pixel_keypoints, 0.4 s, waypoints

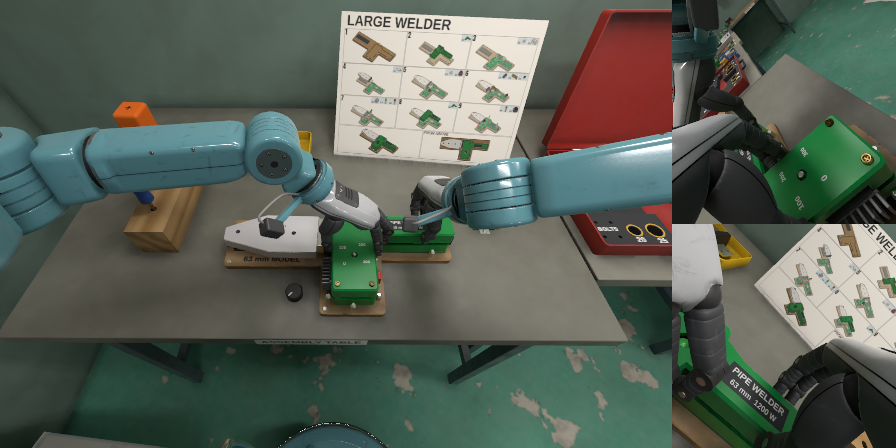R 156 1 540, -1 60 80, -1 -80 60, 37, tips 15 20 124, 24 72 125, 6 72 125. L 27 37 512, -1 60 80, -100 1 -1, 67, tips 15 -9 125, 24 -91 128, 7 -91 125. Base. Head 6 53. Camera 1265, 0 -60 -80

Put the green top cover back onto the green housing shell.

R605431507588516514583488498t507544482i497477493m499477491 L519464508494533507536533506t502456489i498515501m499527495 B500500500 E501500
